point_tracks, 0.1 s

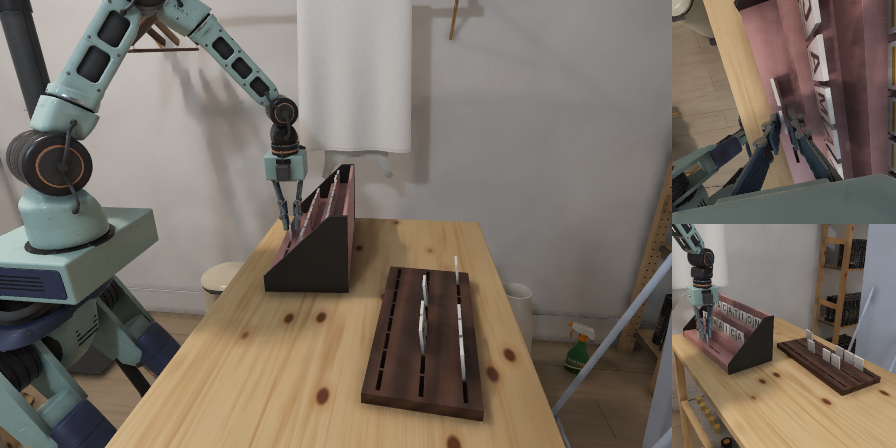R -114 -6 1089, 4 90 43, 100 0 -8, 15. Base. Camera 482, -3 -92 -38
0: (286.5, 176.3, 1.037)
1: (283.7, 220.6, 1.090)
2: (297.2, 220.6, 1.087)
base: (0.000, 0.000, 0.000)

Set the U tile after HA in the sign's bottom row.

0: (286.5, 175.9, 1.036)
1: (283.7, 220.3, 1.090)
2: (297.2, 220.3, 1.087)
